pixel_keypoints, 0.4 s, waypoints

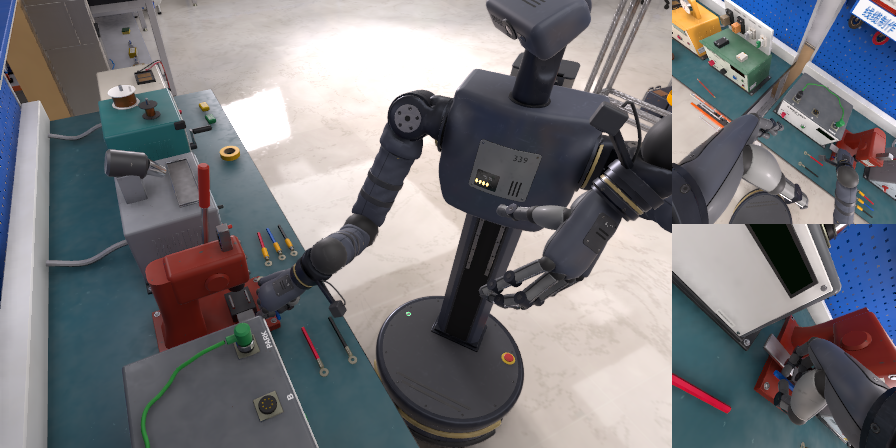R -138 200 992, -18 51 84, -90 26 -35, 0, tips 17 35 106, 19 55 108, 7 45 64, -10 42 57, -22 42 52. L 211 34 572, -56 14 82, 29 -89 35, 96, tips 15 12 123, 21 -106 124, 4 -106 125, -13 -107 122, -28 -104 102. Camera 893, 0 -73 -68

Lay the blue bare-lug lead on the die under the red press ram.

R421612488424639489415643489t501503499i500496497m500500500r500500500l500500500 L755522500
